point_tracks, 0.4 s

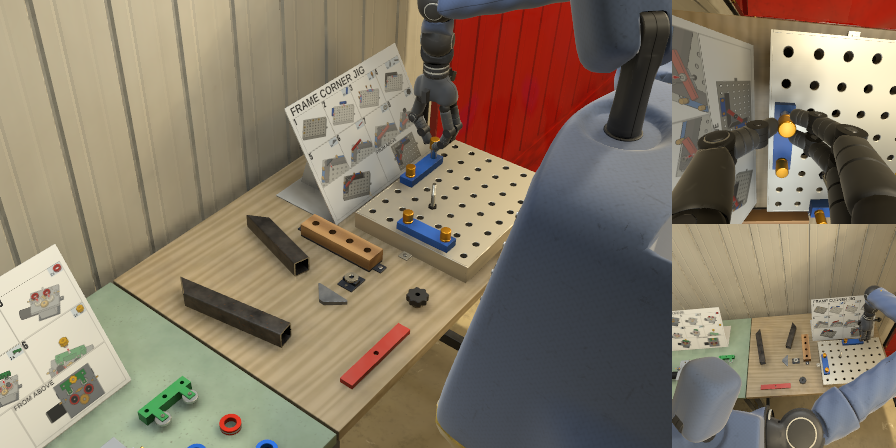R 240 -209 2051, 4 79 61, 77 36 -52, 12, tips 0 -18 176, 15 17 177, -15 17 177. Base. Camera 1238, 0 -78 -63
0: (434.4, 94.6, 1.979)
1: (427.3, 135.9, 2.060)
2: (438.1, 139.9, 2.043)
3: (0.000, -0.018, 0.176)
4: (0.015, 0.017, 0.177)
5: (-0.015, 0.017, 0.177)
base: (0.000, 0.000, 0.000)

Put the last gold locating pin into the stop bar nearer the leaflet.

0: (434.0, 97.9, 1.985)
1: (428.9, 139.8, 2.063)
2: (435.7, 142.3, 2.052)
3: (0.000, -0.008, 0.172)
4: (0.015, 0.009, 0.175)
5: (-0.015, 0.010, 0.175)
